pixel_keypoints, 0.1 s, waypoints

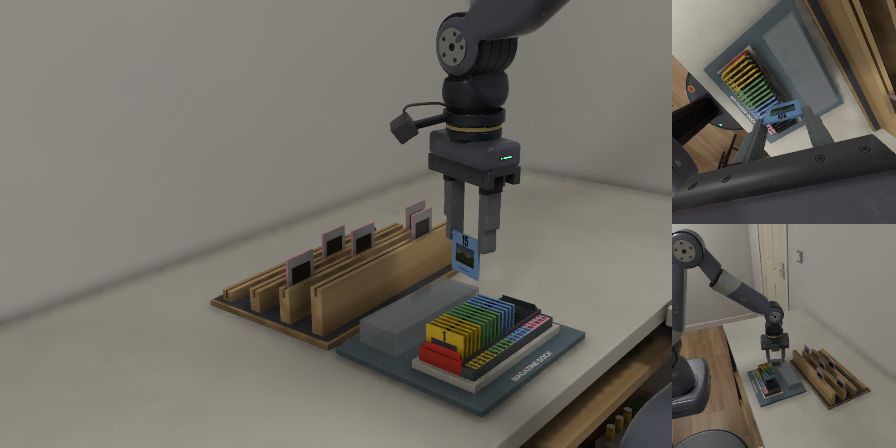R 160 13 905, 3 94 33, -49 -27 83, 49. Base. Camera 458, -3 -94 -33

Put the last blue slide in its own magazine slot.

R654378499671535504631514494 B499500500
